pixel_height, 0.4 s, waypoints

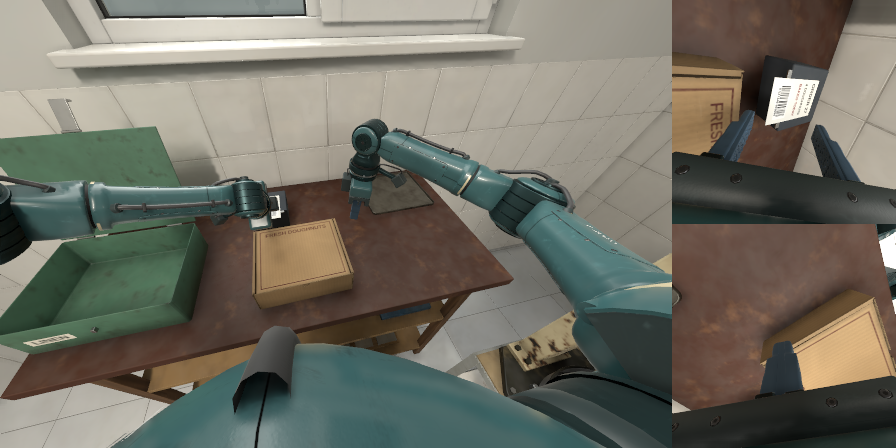R 49 406 445, -10 99 -3, -11 -4 -99, 0. L -200 420 476, -15 72 67, -16 -69 71, 68. Base. Head -13 45. Camera 555, 0 71 71, 100 0 0

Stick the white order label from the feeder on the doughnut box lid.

R353213149 L265210119503501501500
